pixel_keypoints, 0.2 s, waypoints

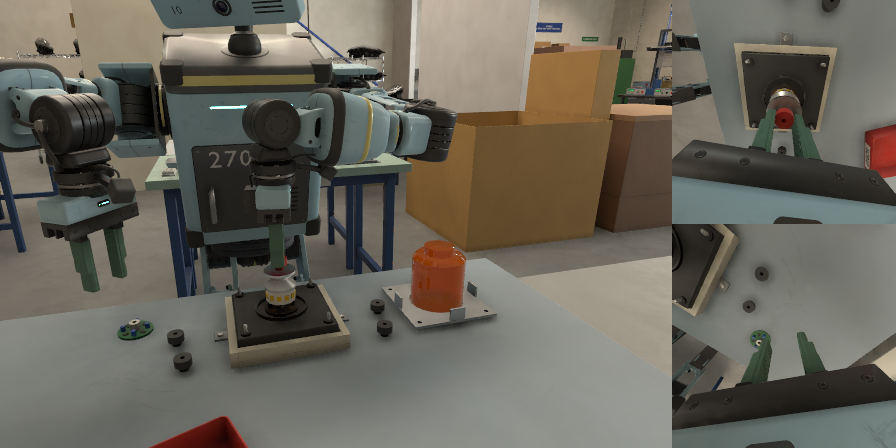R -321 71 622, 2 95 32, -37 30 -88, 37. L -93 51 717, 1 95 32, 8 31 -95, 24. Base. Camera 404, -1 -95 -31

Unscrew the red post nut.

R253450500 L438436499441557488442536508 B500500500
